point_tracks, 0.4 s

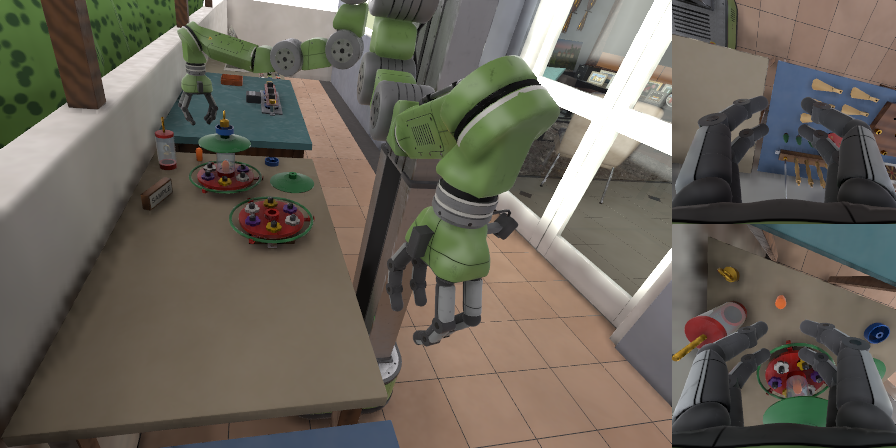R -471 -362 1264, -13 83 54, 86 -19 48, 35, tips 18 -25 146, 18 26 147, -18 25 146, -18 -26 147. L 107 113 457, -14 83 54, 38 55 -75, 36, tips 18 26 147, 18 -26 147, -18 -26 147, -18 26 147. Base. Camera 611, 13 -83 -54
0: (195.8, 81.8, 1.199)
1: (190.2, 118.3, 1.251)
2: (206.8, 117.6, 1.278)
3: (0.018, -0.025, 0.146)
4: (0.018, 0.026, 0.147)
5: (-0.018, 0.025, 0.146)
6: (-0.018, -0.026, 0.147)
10: (449.9, 235.3, 0.392)
11: (433.5, 330.7, 0.436)
12: (408.6, 297.6, 0.478)
13: (0.018, 0.026, 0.147)
14: (0.018, -0.026, 0.147)
15: (-0.018, -0.026, 0.147)
16: (-0.018, 0.026, 0.147)
base: (0.000, 0.000, 0.000)

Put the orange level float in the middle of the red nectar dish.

0: (197.3, 98.8, 1.229)
1: (192.3, 134.4, 1.277)
2: (206.8, 132.0, 1.312)
3: (0.018, -0.026, 0.146)
4: (0.018, 0.027, 0.147)
5: (-0.018, 0.026, 0.147)
10: (450.3, 235.4, 0.393)
11: (433.9, 330.7, 0.436)
12: (409.0, 297.7, 0.478)
